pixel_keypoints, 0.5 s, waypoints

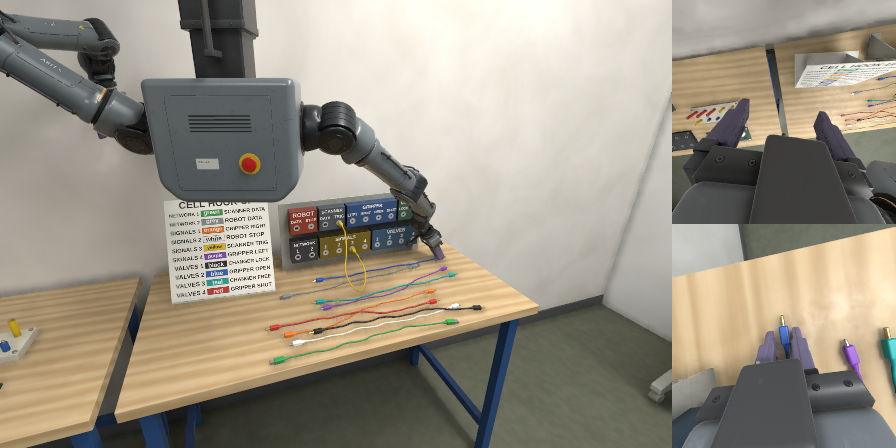R 448 133 1502, 51 72 47, 32 35 -88, 24. L -681 -282 1078, 2 88 47, 100 -2 -1, 94. Base. Camera 714, 0 -93 -38

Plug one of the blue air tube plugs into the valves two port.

R591517500598542501605548501 L271304500
